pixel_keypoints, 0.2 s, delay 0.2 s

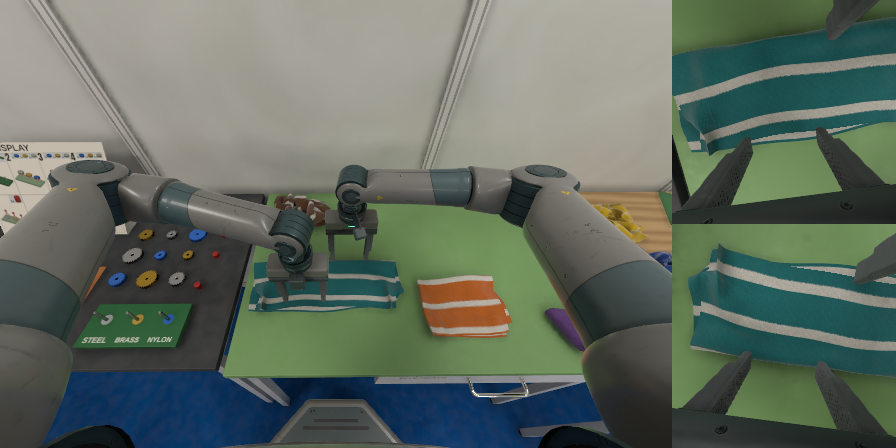R 39 90 733, 1 67 74, -100 1 0, 86. L -82 188 649, 0 66 75, 100 -1 1, 86. Base. Head 0 48. Camera 1466, 0 -67 -75

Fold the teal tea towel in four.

R495510525512547522477548522 L481574523503608520464609520 B500500500
